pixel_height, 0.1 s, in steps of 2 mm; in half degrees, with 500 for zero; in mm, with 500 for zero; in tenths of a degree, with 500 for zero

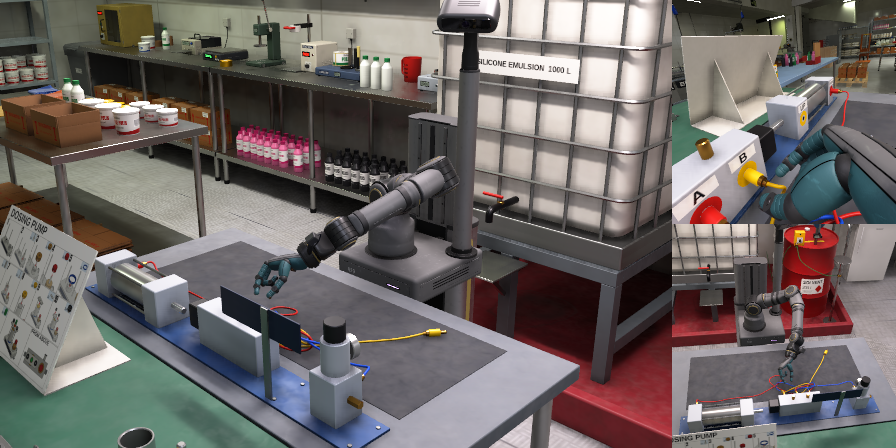R -171 712 1509, -43 63 -65, -83 1 56, 12, tips 13 23 104, 13 58 106, 5 37 58. Base. Camera 1696, -1 34 94, 100 2 0

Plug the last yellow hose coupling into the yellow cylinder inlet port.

R277290494501474499501t500500500m500500502 B500500500
